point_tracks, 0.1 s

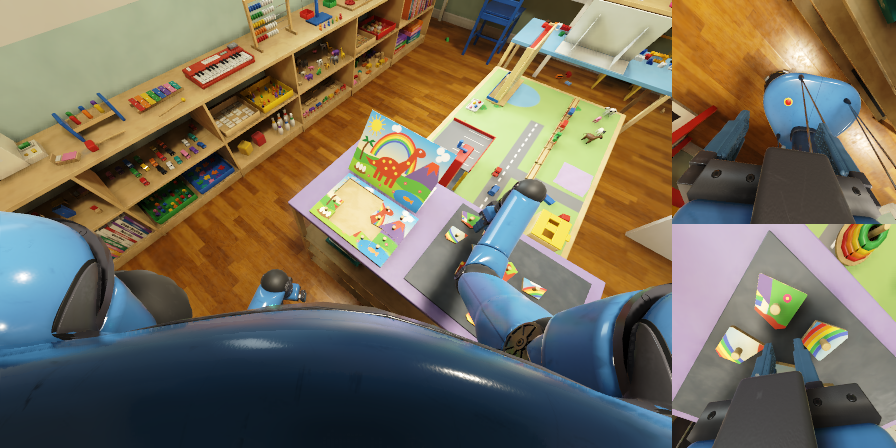R 539 13 829, -1 46 89, 99 -10 6, 28. L -169 266 823, 0 46 89, 99 9 -5, 94. Base. Camera 1580, 0 -46 -89
0: (502.6, 210.1, 0.722)
1: (474.6, 227.2, 0.827)
2: (487.0, 225.9, 0.830)
10: (282.2, 288.9, 0.717)
11: (304.3, 297.1, 0.821)
12: (273.8, 293.6, 0.826)
base: (0.000, 0.000, 0.000)

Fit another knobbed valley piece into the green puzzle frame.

0: (517.3, 211.9, 0.718)
1: (487.9, 229.7, 0.822)
2: (499.6, 226.7, 0.828)
